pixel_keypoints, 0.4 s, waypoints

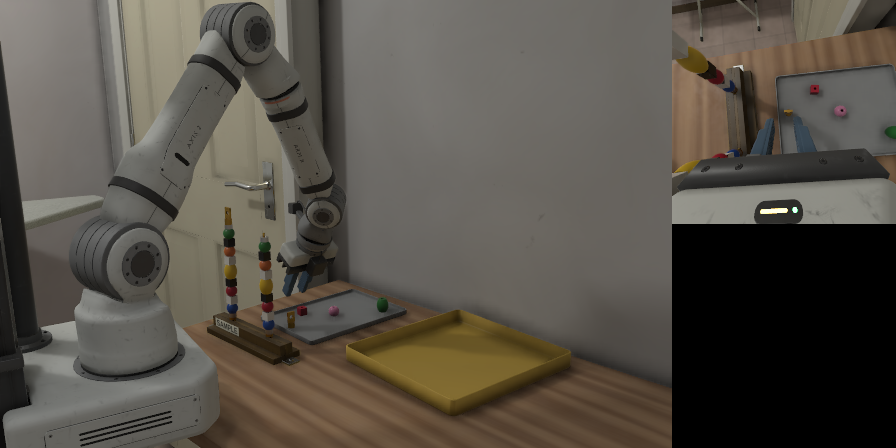R -84 131 1580, -29 74 60, 79 -16 59, 27. Base. Camera 614, -3 -97 -24

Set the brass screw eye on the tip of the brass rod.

R468555525445620524464612523
